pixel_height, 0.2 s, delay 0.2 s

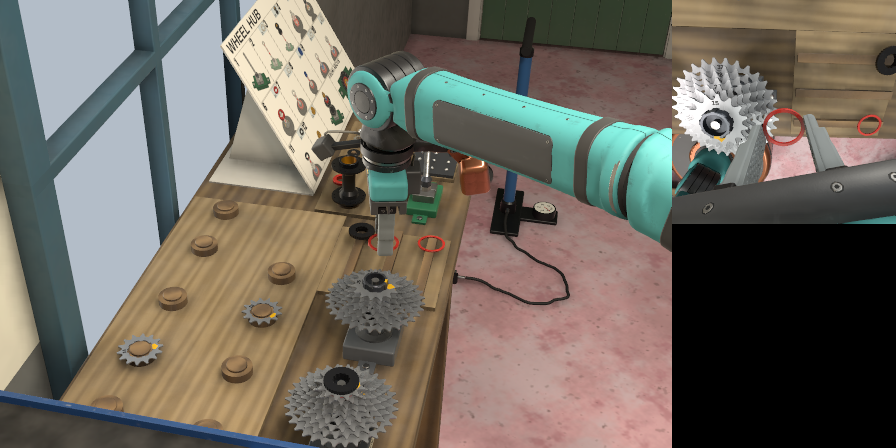R 65 769 1080, 0 100 1, -3 -1 100, 41. Base. Camera 896, 0 57 82, 100 0 0

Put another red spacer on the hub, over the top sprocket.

R375261136499500500488
